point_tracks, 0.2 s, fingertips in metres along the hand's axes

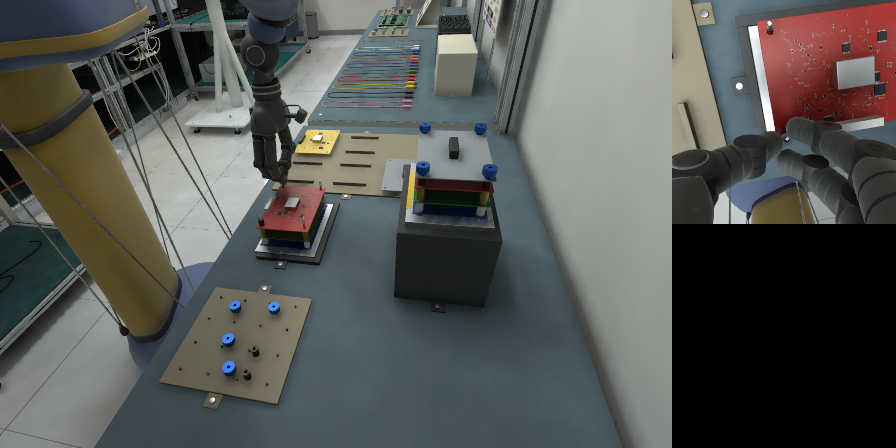R -132 -119 867, 6 83 55, -41 53 -75, 0, tips 0 -13 176, 15 11 178, -15 4 175. Base. Camera 538, -7 -78 -62
0: (271.0, 122.8, 0.801)
1: (281.2, 170.9, 0.875)
2: (276.7, 174.5, 0.860)
3 thumb: (0.000, -0.013, 0.176)
4 index: (0.015, 0.011, 0.178)
5 middle: (-0.015, 0.004, 0.175)
base: (0.000, 0.000, 0.000)

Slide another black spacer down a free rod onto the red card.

0: (271.5, 124.7, 0.804)
1: (281.7, 172.4, 0.878)
2: (277.3, 176.0, 0.863)
3 thumb: (0.000, -0.008, 0.174)
4 index: (0.015, 0.003, 0.174)
